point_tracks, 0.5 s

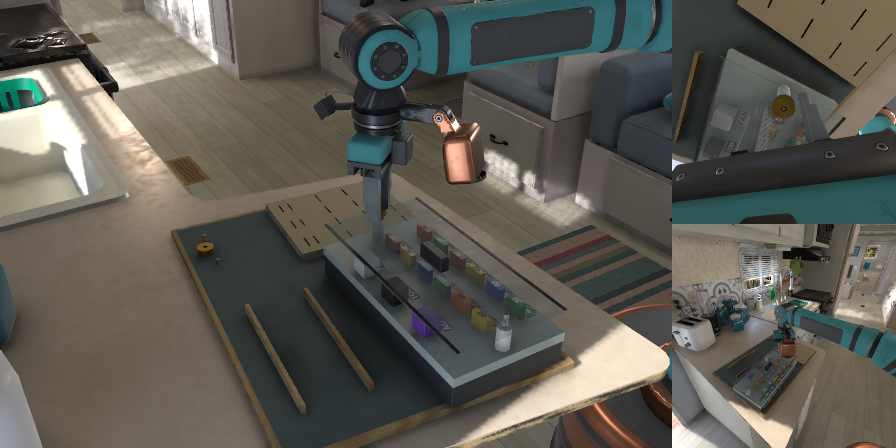R 59 -25 1013, 3 86 51, 37 -49 79, 33. Camera 608, -3 -86 -51
0: (376.8, 126.6, 0.951)
1: (370.6, 214.5, 0.992)
2: (382.7, 197.0, 1.034)

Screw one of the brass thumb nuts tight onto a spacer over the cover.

0: (377.0, 127.1, 0.952)
1: (373.3, 209.1, 1.006)
2: (380.2, 202.9, 1.021)
